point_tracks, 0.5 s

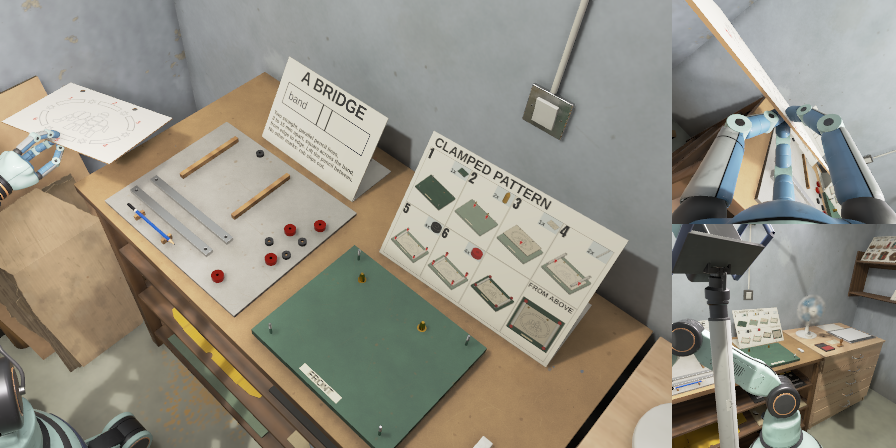R -640 -192 1456, 55 -67 50, 71 7 -70, 0, tips 0 -6 145, 9 5 147, -5 2 145. Base. Camera 1147, 1 -63 -78
0: (12.6, 172.2, 1.396)
1: (52.8, 139.0, 1.463)
2: (56.4, 138.8, 1.449)
3: (0.000, -0.006, 0.145)
4: (0.009, 0.005, 0.147)
5: (-0.005, 0.002, 0.145)
base: (0.000, 0.000, 0.000)

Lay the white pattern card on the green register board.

0: (53.8, 180.8, 1.365)
1: (93.9, 148.5, 1.440)
2: (102.8, 149.2, 1.404)
3: (0.000, 0.017, 0.129)
4: (-0.022, -0.013, 0.120)
5: (0.023, -0.013, 0.119)
